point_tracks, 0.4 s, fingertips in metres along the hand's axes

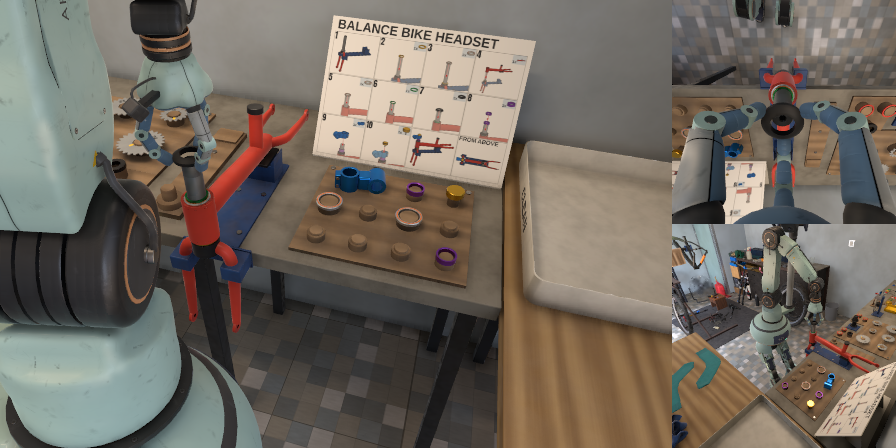R -216 -103 703, -4 75 66, -71 -48 51, 44, tips 0 -31 146, 25 14 146, -26 15 146. Base. Camera 598, 4 -75 -66
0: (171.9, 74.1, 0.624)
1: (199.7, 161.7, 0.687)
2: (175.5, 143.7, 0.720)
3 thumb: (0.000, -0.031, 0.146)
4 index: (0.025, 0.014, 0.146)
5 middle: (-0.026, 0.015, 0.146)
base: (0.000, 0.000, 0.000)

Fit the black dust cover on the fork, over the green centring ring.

0: (175.9, 96.1, 0.644)
1: (199.8, 177.1, 0.710)
2: (181.6, 163.0, 0.736)
3 thumb: (0.000, -0.021, 0.143)
4 index: (0.012, 0.007, 0.141)
5 middle: (-0.014, 0.007, 0.141)
